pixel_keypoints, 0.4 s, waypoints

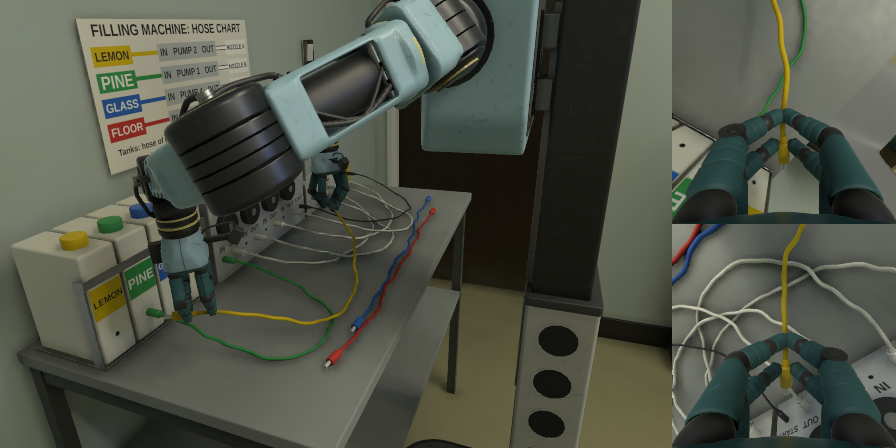R -11 -52 1200, 8 94 32, -87 22 -44, 0, tips 19 -2 130, 19 7 133, -19 13 131, -19 -10 130. L -217 133 763, 10 92 38, 23 35 -91, 0, tips 19 4 131, 19 -6 131, -19 -12 131, -19 11 130. Base. Camera 501, -5 -93 -37

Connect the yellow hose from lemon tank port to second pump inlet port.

R441437406452509417445515405t500530476i500454455m500456464r500542463 L310551506323657502331647501t500467474i500544458m500544463r500456462 B500500500
